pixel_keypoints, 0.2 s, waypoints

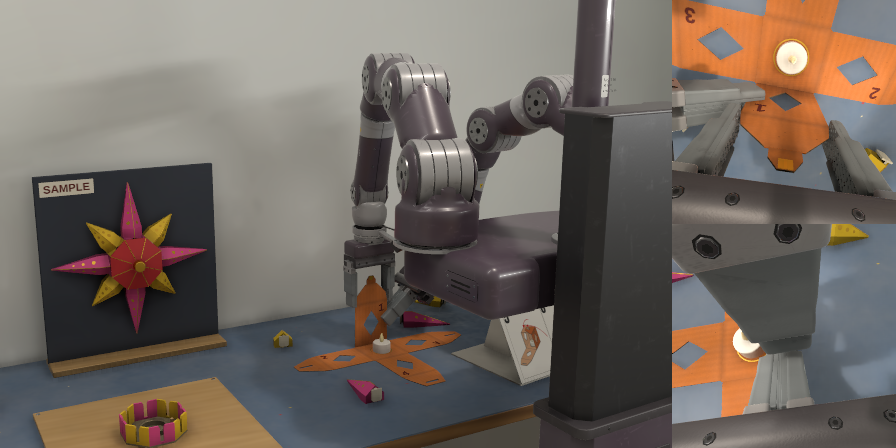R 108 195 1784, -67 71 -22, -49 -21 84, 1. L 69 152 1760, 1 97 23, -87 12 -48, 77. Base. Camera 655, 0 -97 -23

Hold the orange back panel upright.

R586576499553641498546634501 L532526501513614502550604500 B500500500
